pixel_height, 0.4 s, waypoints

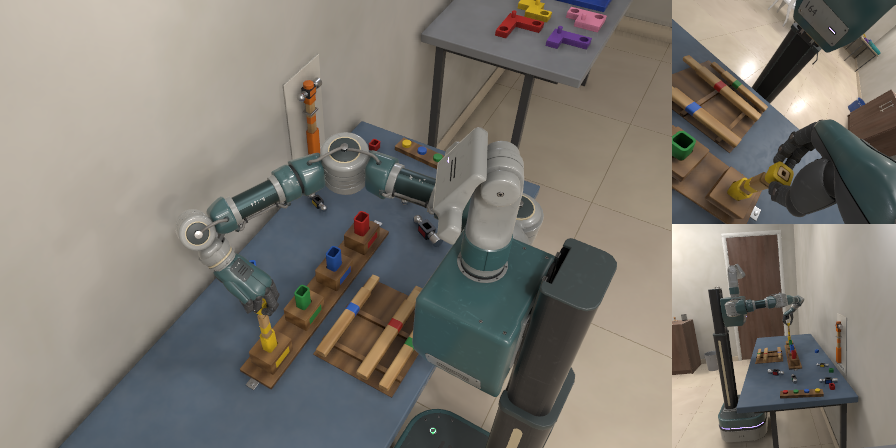R -204 1083 754, 1 100 -2, 88 -1 -47, 18, tips 16 31 124, 24 65 125, 6 64 125, -10 42 56, -22 42 51. Base. Camera 1304, -3 74 67, 100 4 0

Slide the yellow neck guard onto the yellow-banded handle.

R259305212500500500486t502517494i499492498m500490496r500500501l501499501 B500500500
